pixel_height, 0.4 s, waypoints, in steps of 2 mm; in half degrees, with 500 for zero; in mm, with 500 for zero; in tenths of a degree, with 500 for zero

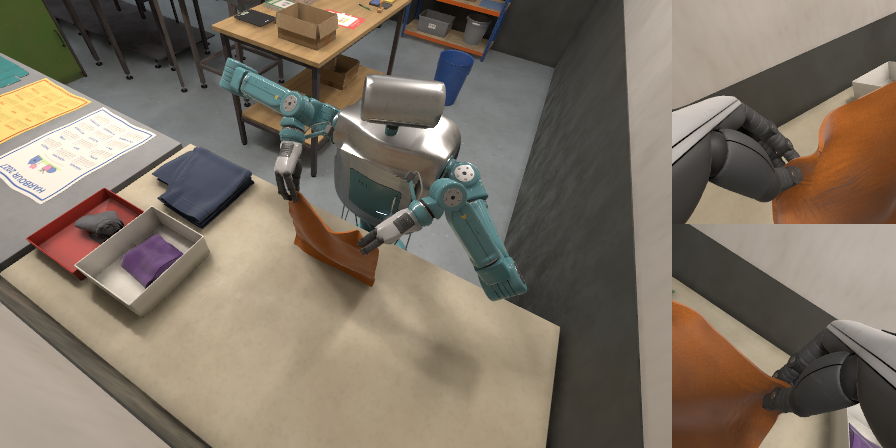R -68 613 565, 14 94 -32, -41 -24 -88, 0, tips 17 40 126, 23 52 126, 5 48 125. L 120 634 439, -46 88 11, 63 24 74, 1, tips 16 -42 123, 22 -58 125, 4 -57 125. Base. Camera 1684, 6 79 61, 100 -7 0

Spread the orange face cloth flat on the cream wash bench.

R284206529500502500501t501528488i496481492m500492496 L357254518500497500499t502481492i498515494m500507497 B500500500
